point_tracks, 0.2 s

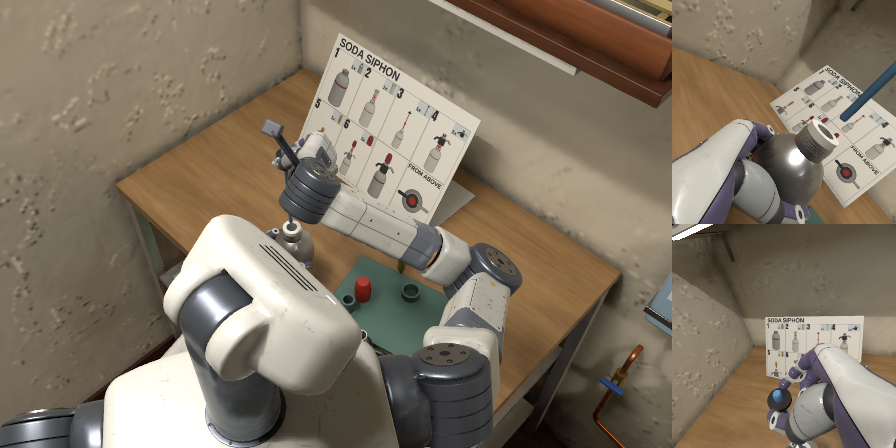R -85 -120 1214, -56 0 83, 66 -61 44, 15, tips 15 26 124, 15 67 125, 7 45 62, -10 42 56, -22 42 51. L -77 52 1431, 88 -15 46, 42 70 -57, 71, tips 15 -4 125, 21 -89 125, 4 -90 125, -13 -92 122, -27 -91 109. Base. Camera 1240, -1 -64 -77
0: (323.7, 147.2, 1.114)
1: (278.7, 159.4, 1.206)
2: (292.9, 148.0, 1.221)
3: (0.015, 0.026, 0.124)
4: (0.015, 0.067, 0.125)
5: (0.007, 0.045, 0.062)
6: (-0.010, 0.042, 0.056)
7: (-0.022, 0.042, 0.051)
10: (241.6, 259.0, 1.376)
11: (305.8, 265.2, 1.405)
12: (288.4, 232.9, 1.457)
13: (0.015, -0.004, 0.125)
14: (0.021, -0.089, 0.125)
15: (0.004, -0.090, 0.125)
16: (-0.013, -0.092, 0.122)
17: (-0.027, -0.091, 0.109)
base: (0.000, 0.000, 0.000)

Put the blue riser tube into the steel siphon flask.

0: (323.7, 148.2, 1.115)
1: (281.9, 157.6, 1.210)
2: (290.0, 151.0, 1.219)
3: (0.016, 0.036, 0.121)
4: (0.017, 0.057, 0.122)
6: (-0.011, 0.042, 0.057)
10: (241.6, 259.0, 1.376)
11: (304.3, 262.5, 1.409)
12: (289.7, 235.4, 1.453)
13: (0.015, -0.029, 0.124)
14: (0.021, -0.079, 0.127)
15: (0.004, -0.086, 0.125)
16: (-0.013, -0.087, 0.122)
17: (-0.026, -0.090, 0.108)
